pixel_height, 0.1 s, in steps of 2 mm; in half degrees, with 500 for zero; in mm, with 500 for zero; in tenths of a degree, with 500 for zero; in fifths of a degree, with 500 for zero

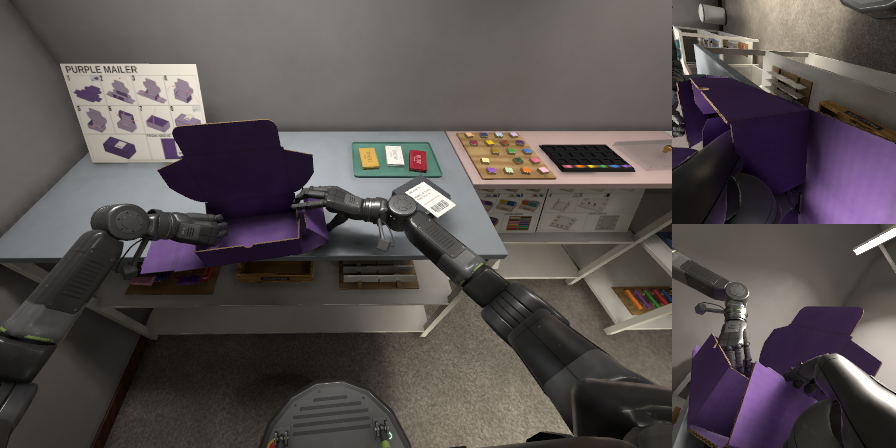R -59 496 428, -75 65 14, -64 -76 12, 96, tips 15 -11 123, 21 103 125, 4 103 126, -13 103 121, -28 102 103. L -326 542 414, -11 71 70, -96 -27 12, 0, tips 17 -43 123, 16 -56 126, 4 -50 123, -12 -51 120, -27 -50 109. Base. Head -5 47. Camera 1341, 0 77 63, 100 -1 0

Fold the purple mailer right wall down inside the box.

R310217422500500500500t500501501i500499500m500500500r500500500l500500501 L214235393500501500500t502475487i503518493m501504498r500499500l500499500 B500500500
